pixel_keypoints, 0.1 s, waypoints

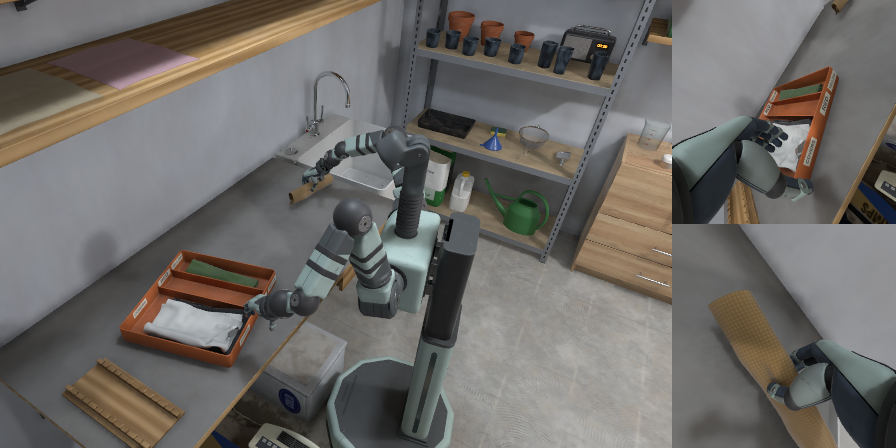R -111 -152 2018, -4 79 62, -87 -33 37, 12, tips 13 29 103, 17 54 105, 3 53 105, -11 51 102. L -200 263 1300, -10 73 68, 68 55 -49, 60, tips 12 -3 104, 18 -75 105, 3 -76 105, -11 -76 102. Base. Camera 2039, 3 -78 -62

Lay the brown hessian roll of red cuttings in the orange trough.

R474408499475446500471443497t500503499i500498500m500499499r500500500 L427599500437655498418625501t500500500i500500500m500500500r500500500 B500500500
